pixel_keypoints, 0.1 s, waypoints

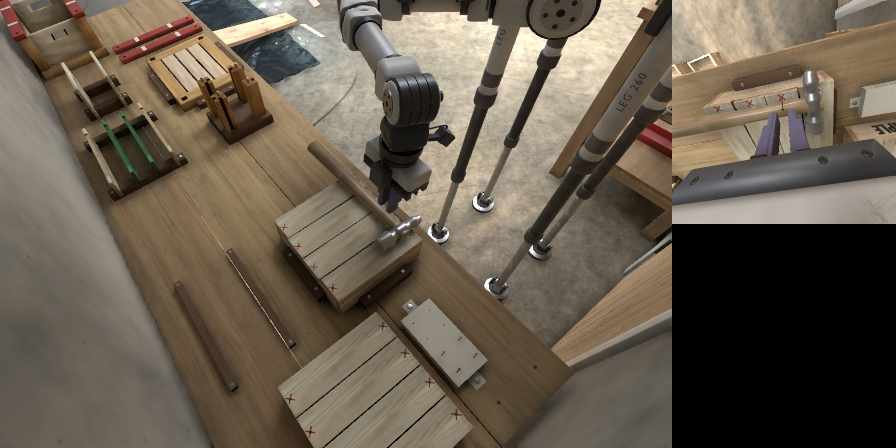R 97 -41 698, -3 58 81, 60 66 -45, 13. Base. Camera 686, -7 -54 -84

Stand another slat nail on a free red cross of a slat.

R552401489543460495555477494 B500500500
